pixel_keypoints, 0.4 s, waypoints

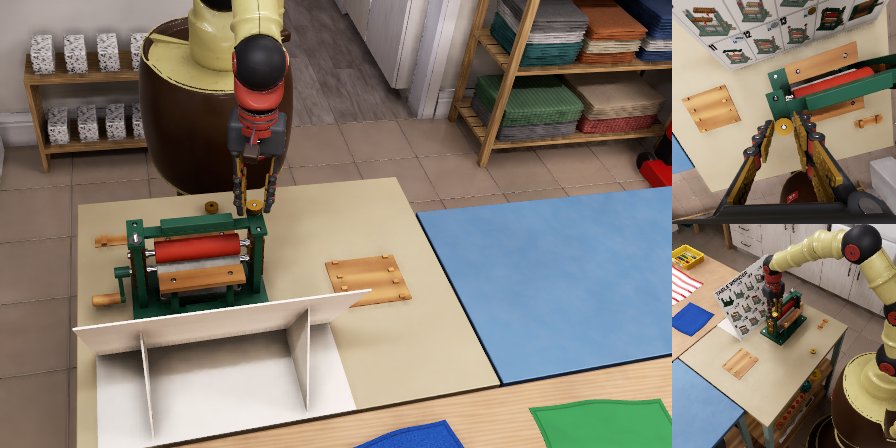R -146 -42 1219, -11 73 67, -99 -8 -7, 32. Base. Camera 1017, 11 -73 -68

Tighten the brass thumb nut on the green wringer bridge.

R420383500428465499409463501 B500500500
